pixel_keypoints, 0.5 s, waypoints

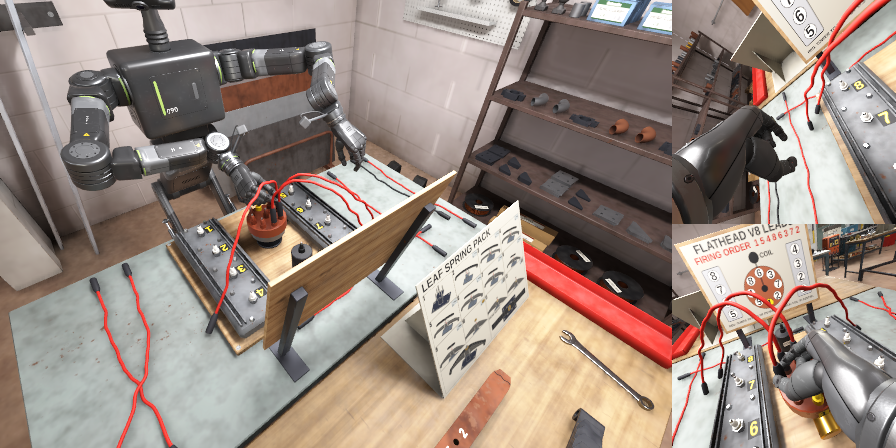R -178 -76 939, 76 44 48, 11 64 -76, 3, tips 16 34 124, 16 59 125, 6 46 63, -10 43 56, -22 42 51. L 45 -185 1005, 6 63 78, -78 -46 43, 17, tips 16 -25 124, 15 -69 125, 6 -44 74, -10 -41 65, -21 -40 59. Base. Camera 764, 5 -73 -68

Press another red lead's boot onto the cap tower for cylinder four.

R403435513439463509439467517t504534483i507466481m500500500r500500500l500500500 L512362501509409498517413502t500500500i500502500m500500499r500500500l499500500 B500500500
